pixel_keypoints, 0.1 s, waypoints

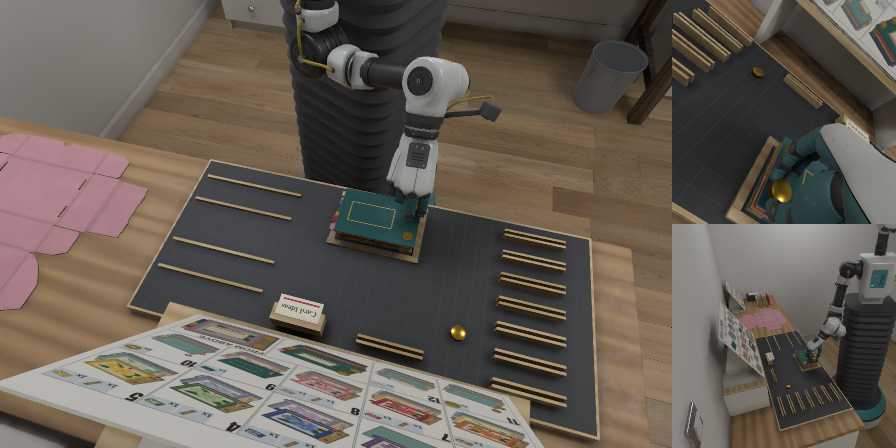R 149 -35 784, 4 53 85, -24 83 -51, 16, tips 15 30 124, 23 59 125, 7 62 125, -10 43 56, -22 42 51. Base. Camera 725, -3 -53 -85

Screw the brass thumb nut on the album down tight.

R588407499582464493575476505t501508498i500497499m500496498r500500500l500500500 B500500500
